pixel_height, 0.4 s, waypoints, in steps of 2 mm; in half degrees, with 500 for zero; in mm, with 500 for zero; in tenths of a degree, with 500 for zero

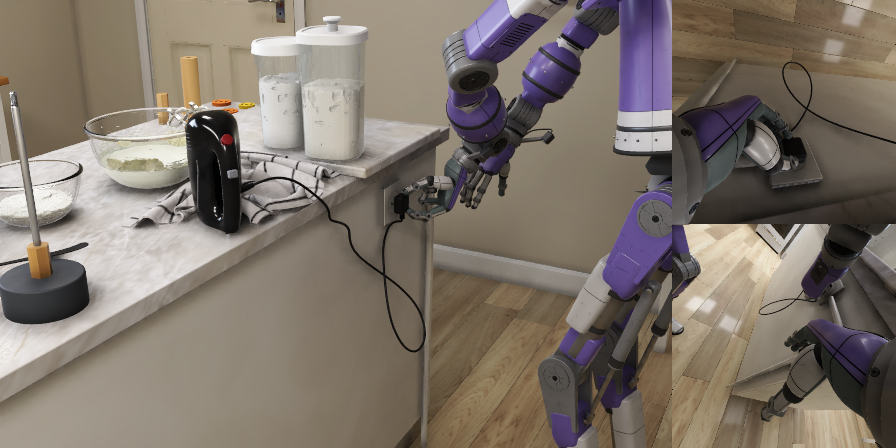R 354 652 1871, -12 98 12, -71 0 -70, 96, tips 16 -12 123, 21 106 124, 4 106 125, -13 107 122. L 150 591 1673, -97 13 -21, -12 -99 -5, 30, tips 17 -22 124, 25 -65 125, 5 -69 124, -10 -43 56. Base. Camera 1346, -1 36 93, 100 2 0

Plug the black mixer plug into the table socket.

R486197347500500500499m500501500r500499500 L406201378500500501486t498479495i498507499m501510497r500500500 B500500500
